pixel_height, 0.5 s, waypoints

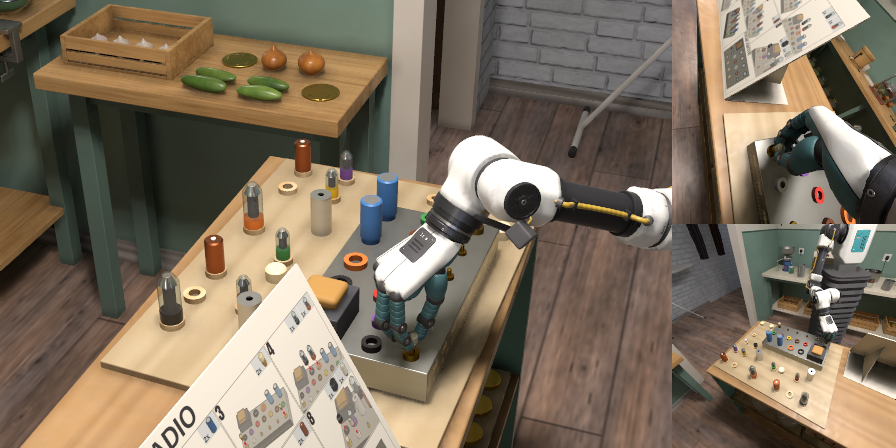R 92 787 989, 1 100 0, -88 1 -47, 5, tips 14 35 124, 24 57 126, 6 53 125, -10 41 57, -21 41 51. Base. Camera 882, 0 53 85, 100 0 0

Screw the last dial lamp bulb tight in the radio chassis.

R410334096501627500495t504515495i498491497m500495497r500501499l500500500 B500500500
